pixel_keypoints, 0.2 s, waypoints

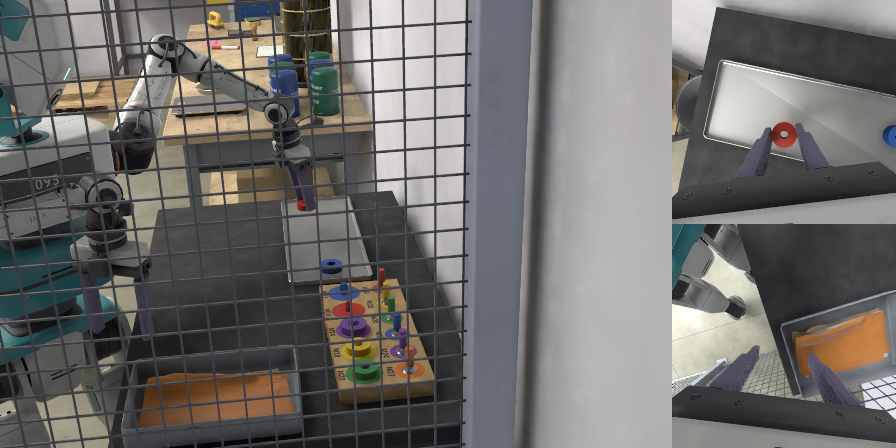R -378 185 1549, 5 92 40, 94 9 -32, 90. L -75 -55 2224, 23 85 47, 44 34 -83, 43. Base. Camera 1756, -5 -92 -40

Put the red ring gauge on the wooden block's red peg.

R277563500 L459398482475467483468456480 B500500500
